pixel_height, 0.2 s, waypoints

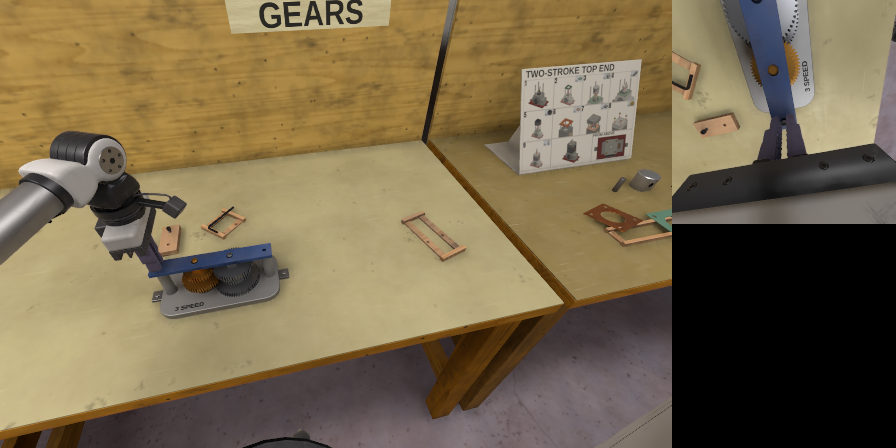R -338 451 379, 0 100 1, 26 1 -97, 8. Base. Camera 556, 0 68 73, 100 0 0

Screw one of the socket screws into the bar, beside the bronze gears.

R153261104500559500492 B500500500
